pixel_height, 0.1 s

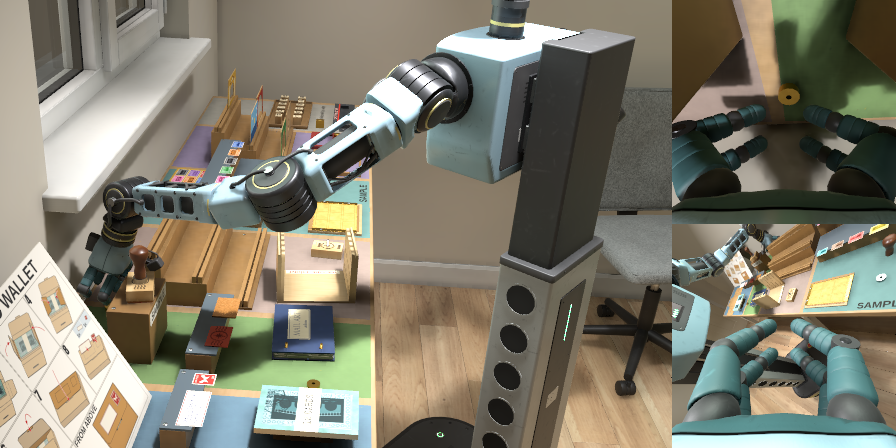R 311 513 1836, -62 45 -64, -27 64 72, 14, tips 18 -15 131, 19 15 131, -19 15 131, -19 -15 131. L -395 773 1276, -31 95 4, -12 0 -99, 32, tips 19 24 109, 19 -24 109, -19 -24 109, -19 24 109. Base. Camera 795, 2 42 90, 100 -6 0

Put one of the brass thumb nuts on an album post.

R454095282500500500499t500499499i500500500m500500500r500500500 L098304007500500500501t500500499i500500500m500500500r500500500 B500500500
